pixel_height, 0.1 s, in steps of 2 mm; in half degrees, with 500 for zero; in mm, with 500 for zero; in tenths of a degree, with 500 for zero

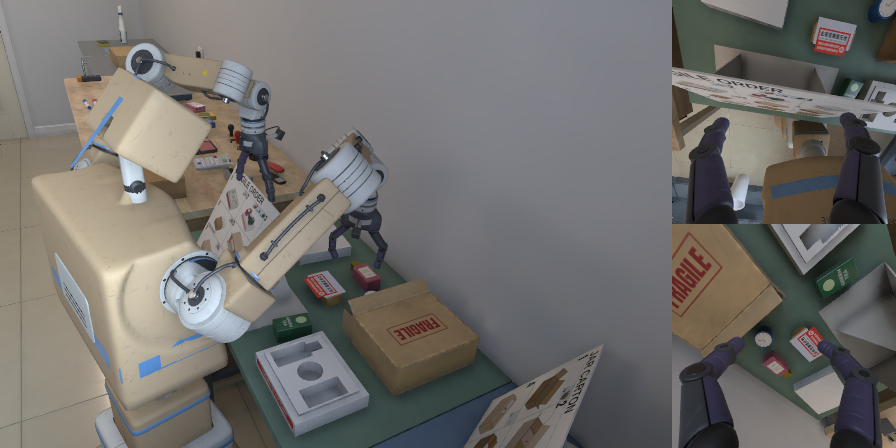R 81 654 983, -5 100 8, -97 -7 24, 86, tips 0 -55 146, 0 48 147. L -177 557 1149, 0 100 0, 65 0 -76, 126, tips 0 75 146, 0 -74 147. Base. Camera 1684, 3 50 87, 100 -5 0

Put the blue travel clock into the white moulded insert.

R361264497506472499490t500508500i500496500 L254185564 B500500500
